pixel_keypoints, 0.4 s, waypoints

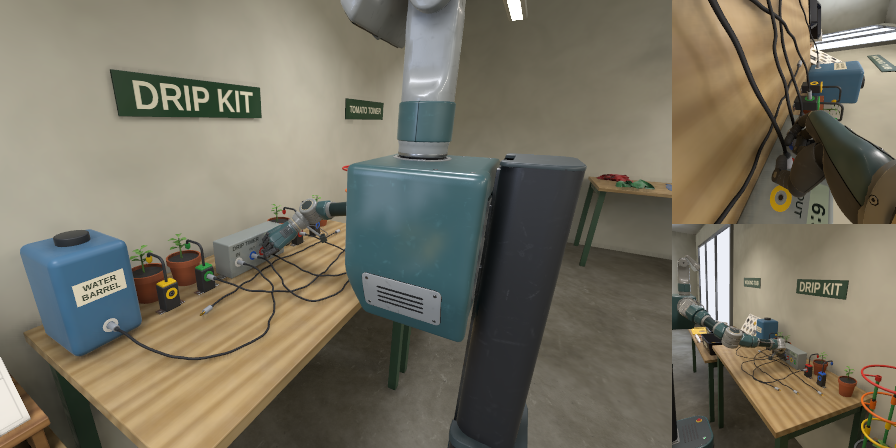R -241 113 1145, -61 60 51, -44 28 -85, 8, tips 18 31 107, 18 63 108, 7 44 72, -10 40 62, -21 39 57. Base. Camera 513, 2 -95 -31

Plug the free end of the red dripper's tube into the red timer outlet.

R450516500434543496431546504t500508498i501493498m500500502r500500503l500500502 B500500500
